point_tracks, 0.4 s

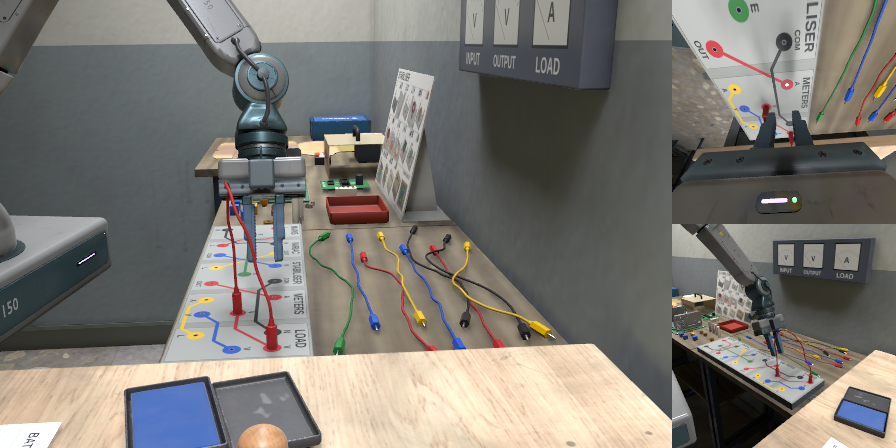R -91 37 866, 4 99 -13, 100 -4 7, 23. Base. Camera 354, -1 -96 -26
0: (261.4, 160.6, 0.882)
1: (247.6, 252.3, 0.865)
2: (280.9, 251.0, 0.868)
base: (0.000, 0.000, 0.000)

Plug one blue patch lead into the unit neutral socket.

0: (276.8, 149.9, 0.855)
1: (273.9, 245.6, 0.856)
2: (302.3, 240.0, 0.880)
